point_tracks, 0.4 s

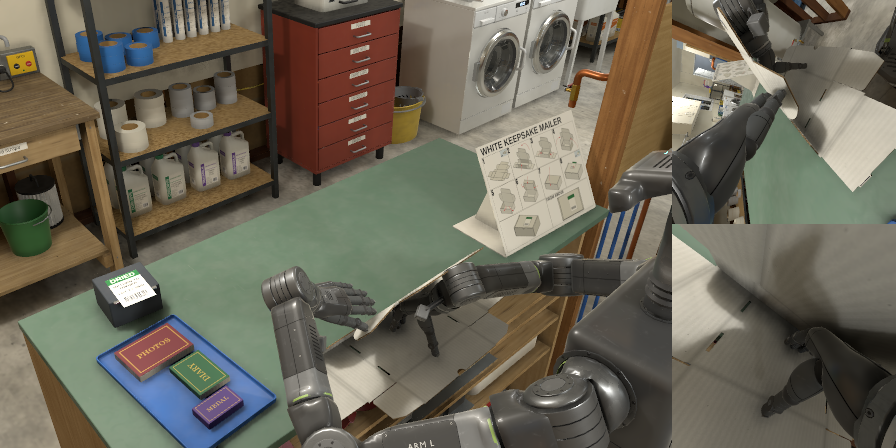R 173 253 1430, 2 86 51, -68 -36 64, 96, tips 15 -12 123, 21 106 124, 4 107 125, -13 107 122, -28 103 103. L -20 208 1306, -18 56 81, -89 26 -38, 31, tips 58 -103 74, 27 -144 96, 4 -154 102, -18 -145 98, -40 -121 88. Base. Camera 1869, 1 -84 -54
0: (415.7, 293.9, 1.369)
1: (433.9, 350.3, 1.393)
2: (394.2, 325.2, 1.467)
3: (0.015, -0.012, 0.123)
4: (0.021, 0.106, 0.124)
5: (0.004, 0.107, 0.125)
6: (-0.013, 0.107, 0.122)
7: (-0.028, 0.103, 0.103)
10: (336.1, 298.7, 1.209)
11: (314.0, 330.4, 1.297)
12: (336.4, 322.3, 1.316)
13: (0.058, -0.103, 0.074)
14: (0.027, -0.144, 0.096)
15: (0.004, -0.154, 0.102)
16: (-0.018, -0.145, 0.098)
17: (-0.040, -0.121, 0.088)
base: (0.000, 0.000, 0.000)

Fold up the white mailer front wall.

0: (415.2, 297.3, 1.374)
1: (433.8, 352.8, 1.397)
2: (396.3, 330.7, 1.468)
4: (0.021, 0.106, 0.125)
5: (0.006, 0.096, 0.127)
7: (-0.028, 0.105, 0.102)
10: (330.2, 286.4, 1.212)
11: (305.8, 323.3, 1.290)
12: (326.9, 313.9, 1.315)
16: (-0.018, -0.144, 0.097)
17: (-0.040, -0.123, 0.085)
